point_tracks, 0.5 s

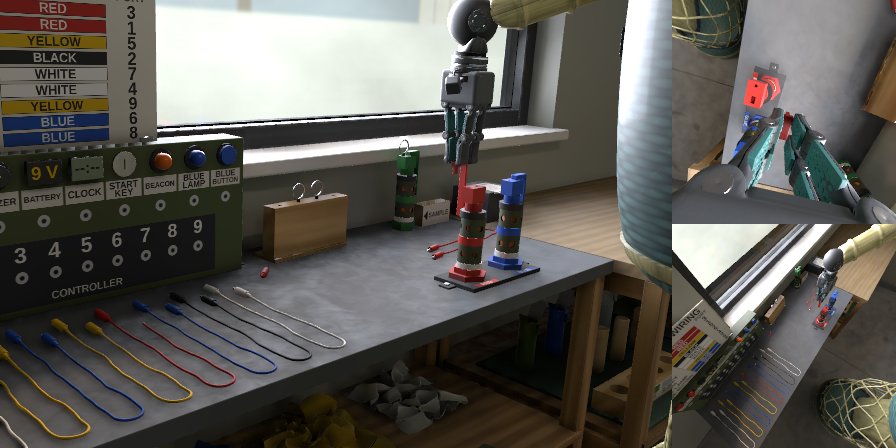R 226 -127 1360, -4 97 25, -69 -21 69, 13. Base. Camera 423, 5 -97 -24
0: (466.3, 85.2, 1.330)
1: (468.0, 154.0, 1.348)
2: (453.2, 151.4, 1.371)
base: (0.000, 0.000, 0.000)

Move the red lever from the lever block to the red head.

0: (487.7, 93.5, 1.295)
1: (486.9, 163.4, 1.317)
2: (477.4, 161.8, 1.331)
